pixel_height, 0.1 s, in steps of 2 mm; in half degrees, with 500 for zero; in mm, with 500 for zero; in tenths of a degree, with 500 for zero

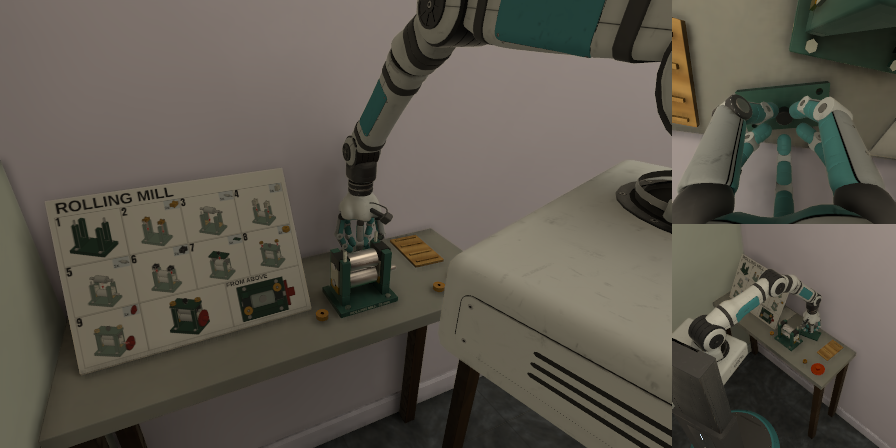R 59 512 869, 0 100 0, -95 0 33, 32, tips 0 -24 146, 22 -7 147, 14 19 147, -14 20 147, -23 -7 147. Base. Camera 1364, 0 46 89, 100 0 0

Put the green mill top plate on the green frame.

R357249419500500500501t500499500i501500500m500500500r500500501l500500500 B500500500
